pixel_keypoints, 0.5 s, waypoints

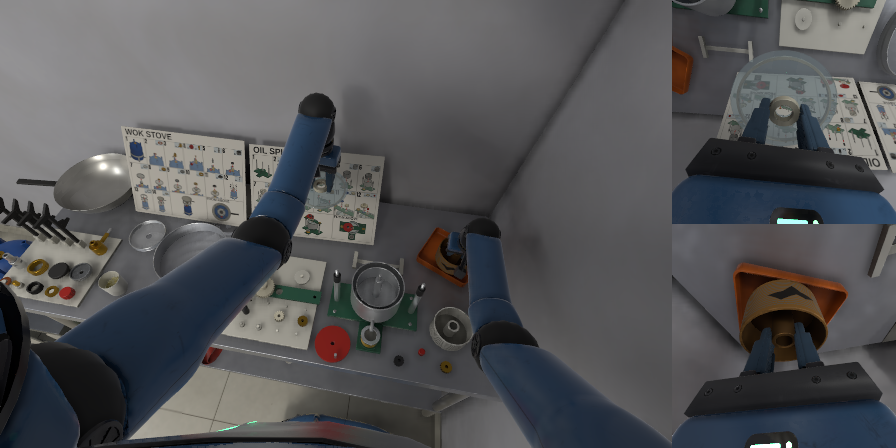R 364 85 995, 8 28 96, -97 -20 14, 30. L -40 -106 878, 0 59 81, -96 -22 16, 39. Base. Camera 951, 0 -58 -81

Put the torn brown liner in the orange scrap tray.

R631527500623541502616540498 L482387500481438496488440503 B517500499
